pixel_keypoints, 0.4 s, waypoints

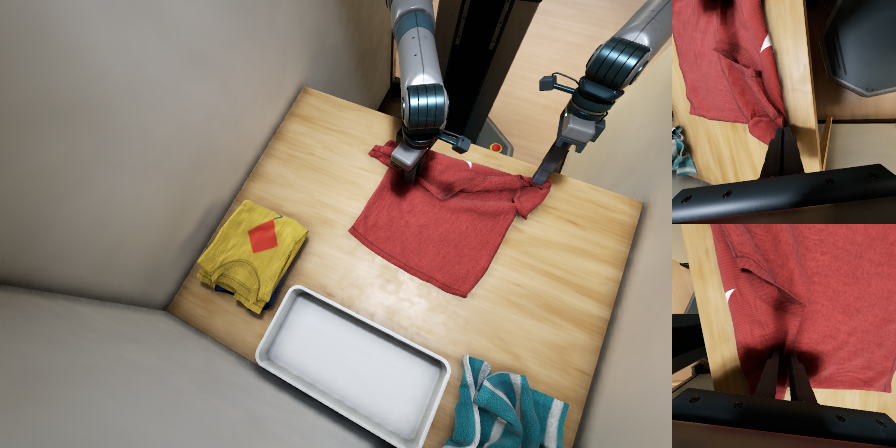R 187 -123 865, 12 32 94, -62 76 -18, 17. L 463 -106 806, -8 66 75, 46 -64 61, 2. Camera 812, -12 -32 -94

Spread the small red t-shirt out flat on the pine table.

R582382505580414503574427505 L731362500702426497701431502
